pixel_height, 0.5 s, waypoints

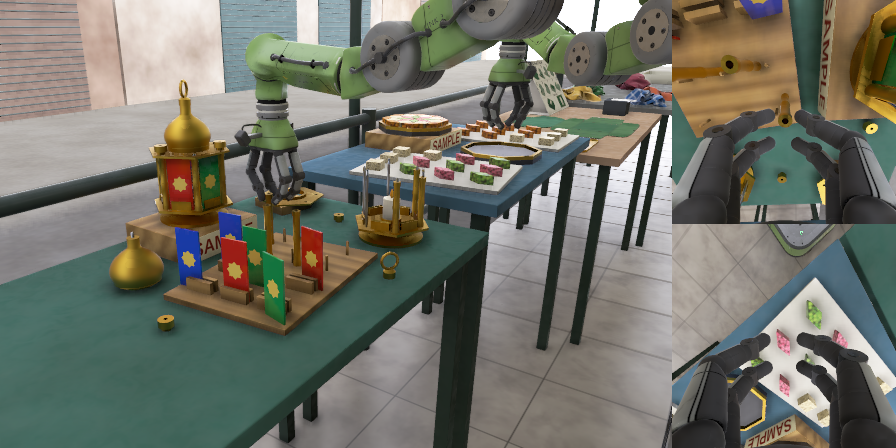R 409 220 1345, 0 100 0, -95 0 -30, 28, tips 19 -22 146, 18 22 146, -18 22 146, -18 -22 146. L -117 313 1041, 0 100 -1, -77 1 63, 21, tips 18 19 146, 18 -18 146, -18 -18 146, -18 17 146. Base. Camera 422, 0 34 94, 100 0 0

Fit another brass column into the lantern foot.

R504121202500500500501t499500500i500500500m500501500r500500500 L275198101500500500502t500500502i500498502m500500501r500501501 B500500500
